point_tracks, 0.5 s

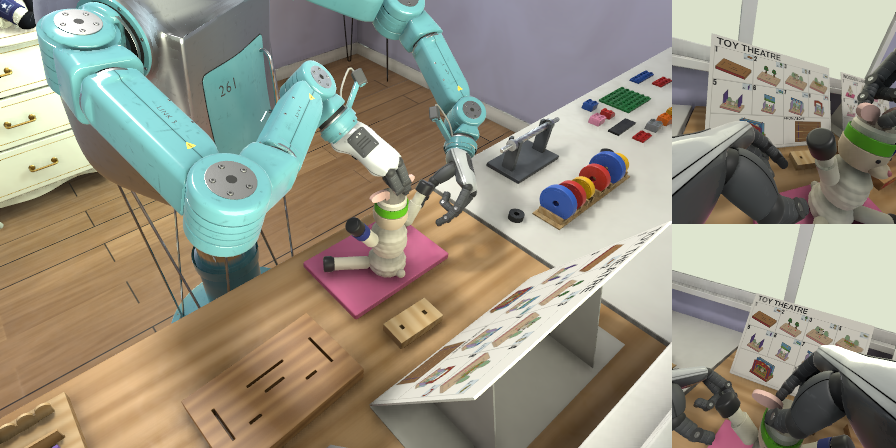R 107 -67 808, 44 49 75, 53 53 -66, 5, tips 15 32 125, 16 62 125, 7 43 71. L 185 -25 911, -68 73 7, -55 -57 62, 27, tips 15 -18 124, 15 -76 125, 7 -43 74. Base. Camera 1460, -2 -73 -68
0: (370.9, 140.6, 0.718)
1: (392.6, 180.5, 0.816)
2: (401.7, 187.6, 0.800)
3: (0.015, 0.032, 0.125)
4: (0.016, 0.062, 0.125)
5: (0.007, 0.043, 0.071)
10: (473.2, 164.7, 0.902)
11: (422.2, 203.7, 0.925)
12: (438.4, 217.1, 0.896)
13: (0.015, -0.018, 0.124)
14: (0.015, -0.076, 0.125)
15: (0.007, -0.043, 0.074)
base: (0.000, 0.000, 0.000)

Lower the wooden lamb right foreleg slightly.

0: (367.4, 132.8, 0.703)
1: (388.9, 173.6, 0.804)
2: (400.2, 182.2, 0.784)
3: (0.015, 0.028, 0.125)
4: (0.015, 0.065, 0.125)
5: (0.006, 0.043, 0.075)
10: (471.3, 163.0, 0.903)
11: (422.7, 204.9, 0.920)
12: (440.6, 217.4, 0.893)
